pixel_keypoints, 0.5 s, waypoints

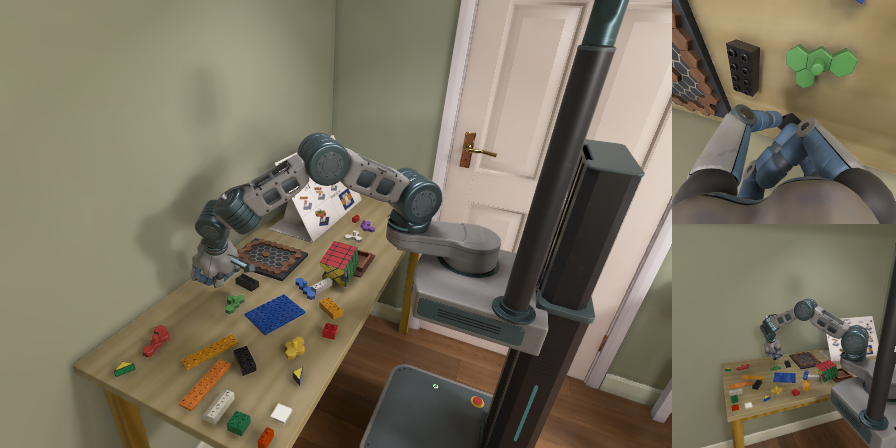R -329 151 1079, -22 61 76, -90 17 -40, 14, tips 0 -16 157, -23 0 97, 0 17 157, 14 0 131. Base. Camera 701, 4 -88 -47

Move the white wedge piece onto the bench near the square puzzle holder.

R375534499383593458376591473t500506497i499500501m500490496r503500498 B500500500
